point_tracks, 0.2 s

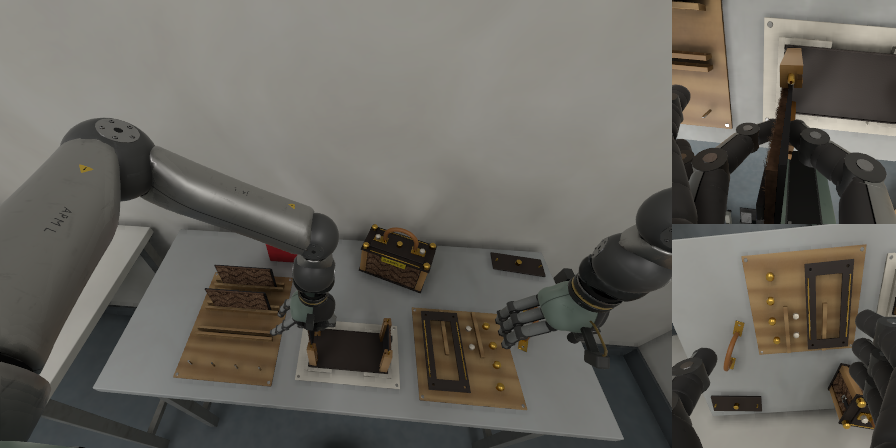R 375 202 569, 0 66 75, -100 -7 6, 108, tips 0 -64 145, 23 62 147, 0 62 147, -23 62 147. L -55 236 712, -7 67 74, 99 11 -1, 1, tips 0 10 144, 23 -77 145, 0 -9 146, -23 -84 143. Base. Camera 829, 0 -66 -75
0: (577.1, 302.4, 0.478)
1: (574.4, 335.8, 0.565)
2: (502.8, 329.5, 0.572)
3: (0.000, -0.064, 0.145)
4: (0.023, 0.062, 0.147)
5: (0.000, 0.062, 0.147)
6: (-0.023, 0.062, 0.147)
10: (312.1, 299.8, 0.623)
11: (315.8, 325.4, 0.712)
12: (306.9, 324.4, 0.712)
13: (0.000, 0.010, 0.144)
14: (0.023, -0.077, 0.145)
15: (0.000, -0.009, 0.146)
16: (-0.023, -0.084, 0.143)
base: (0.000, 0.000, 0.000)

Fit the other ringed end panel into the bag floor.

0: (577.0, 302.3, 0.478)
1: (574.4, 335.7, 0.565)
2: (502.7, 329.4, 0.572)
10: (312.4, 309.0, 0.655)
11: (316.3, 332.4, 0.744)
12: (308.0, 331.5, 0.744)
13: (0.000, -0.014, 0.130)
15: (0.000, 0.032, 0.116)
16: (-0.023, -0.089, 0.140)
